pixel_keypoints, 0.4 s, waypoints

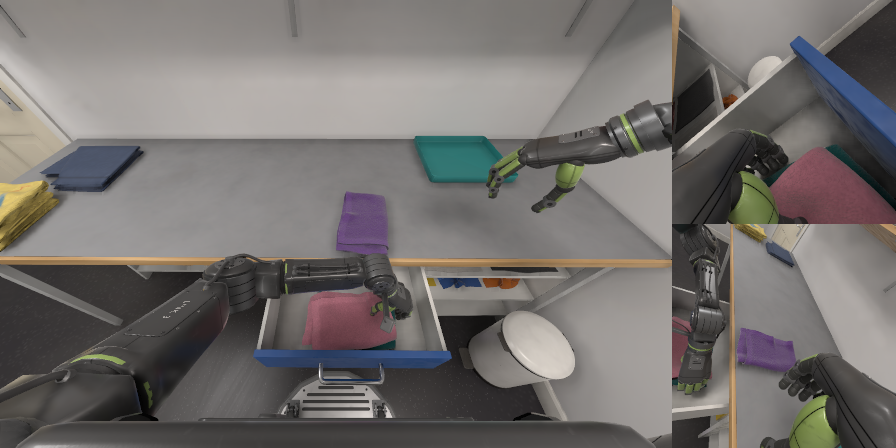R 335 -48 417, -1 66 76, -82 -44 37, 57, tips 15 11 124, 21 83 125, 4 83 125, -12 83 122, -27 85 109. L 144 256 638, -24 64 73, -97 -15 -19, 63, tips 15 -8 125, 21 -85 125, 4 -85 125, -13 -86 122, -28 -88 109. Base. Head 0 49. Camera 1353, 0 -66 -75

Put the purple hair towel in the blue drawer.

R728369500704473498654447503t500500500i500500500m500500500r500500500l500500500 L572607497539630501568634497t500501500i500499500m500500500r500500500l500500500 B500500500 E500500
